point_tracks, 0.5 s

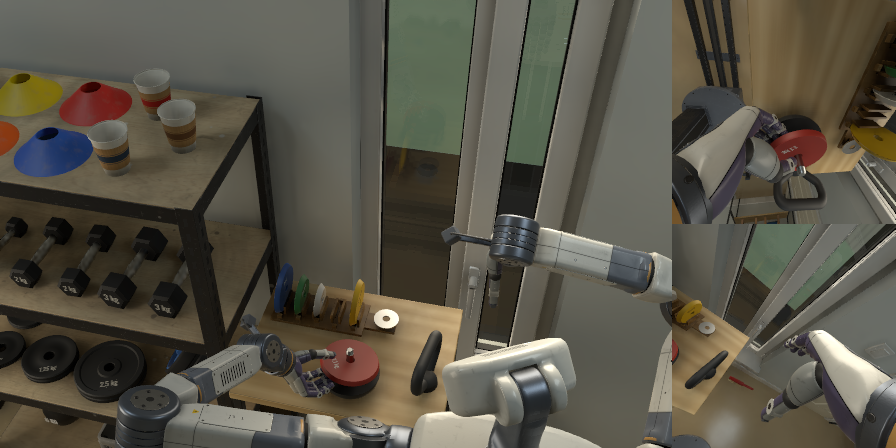R 299 101 1402, 3 74 67, 24 -65 72, 96, tips 15 -12 123, 21 106 124, 4 106 125, -13 107 122, -28 104 102. L -19 302 1633, 84 -11 54, 24 -81 -53, 31, tips 15 -25 124, 21 -71 125, 3 -72 124, -13 -71 122, -28 -68 109. Base. Camera 1408, -3 -74 -67
0: (503.2, 229.7, 1.321)
1: (492.4, 299.8, 1.360)
2: (497.9, 255.9, 1.443)
3: (0.015, -0.012, 0.123)
4: (0.021, 0.106, 0.124)
5: (0.004, 0.106, 0.125)
6: (-0.013, 0.107, 0.122)
7: (-0.028, 0.104, 0.102)
10: (278.0, 374.3, 1.568)
11: (329.2, 353.7, 1.619)
12: (323.8, 370.5, 1.647)
13: (0.015, -0.025, 0.124)
14: (0.021, -0.071, 0.125)
15: (0.003, -0.072, 0.124)
16: (-0.013, -0.071, 0.122)
17: (-0.028, -0.068, 0.109)
base: (0.000, 0.000, 0.000)

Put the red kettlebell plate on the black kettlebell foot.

0: (503.6, 229.6, 1.321)
1: (492.7, 299.8, 1.359)
2: (498.2, 255.9, 1.443)
10: (275.7, 377.1, 1.570)
11: (325.6, 363.0, 1.633)
12: (317.9, 379.0, 1.654)
13: (0.015, -0.026, 0.124)
14: (0.021, -0.068, 0.125)
15: (0.004, -0.069, 0.125)
16: (-0.012, -0.068, 0.121)
17: (-0.028, -0.070, 0.109)
